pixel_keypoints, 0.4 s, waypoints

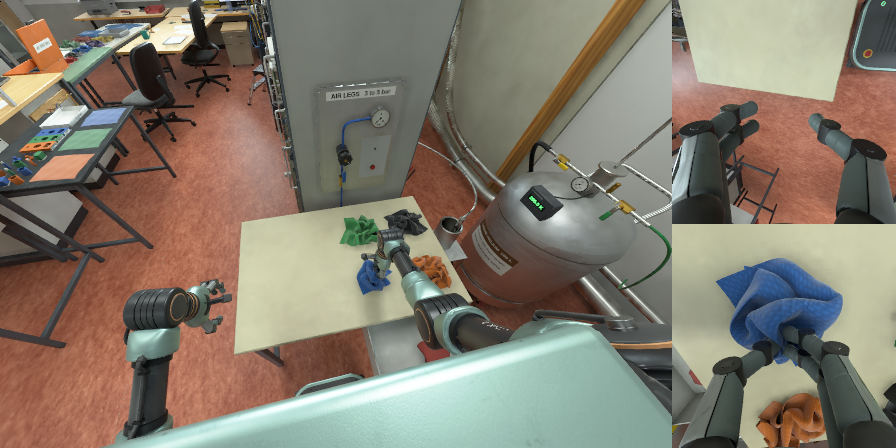R 174 192 936, -1 61 80, -4 -80 61, 0, tips 0 -11 147, 12 6 148, -12 5 148. L -323 222 630, -4 31 95, 19 93 -30, 56, tips 0 37 145, 12 -36 146, -12 -36 147. Base. Head -12 52. Camera 1689, 0 -61 -79

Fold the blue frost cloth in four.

R552534421543561433542553433t500529484i500477488m500478488 L354616545389634531388597532t500499500i500501500m500501500 B500500500 E501500
